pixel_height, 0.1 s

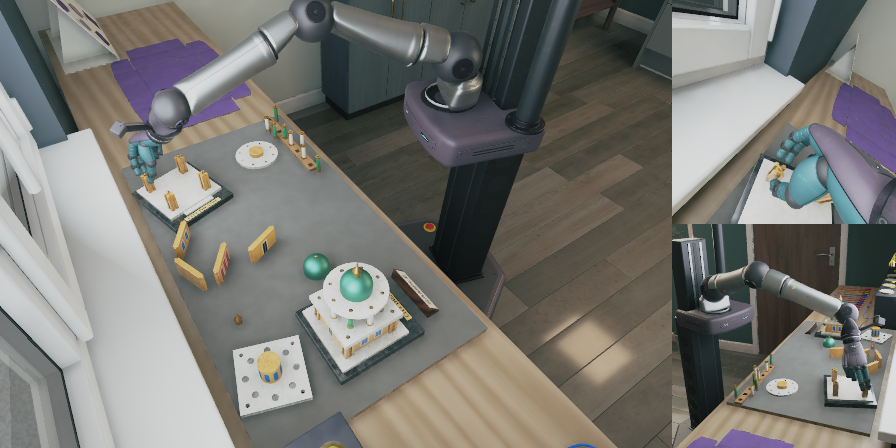R -463 712 843, -16 97 -19, -70 2 71, 30, tips 15 24 124, 24 69 125, 6 69 125, -10 41 59, -22 41 53. Base. Camera 798, 0 73 69, 100 1 0

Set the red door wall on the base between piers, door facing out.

R143166111501498500499t501500500i500500500m500500500r500499504l501499504
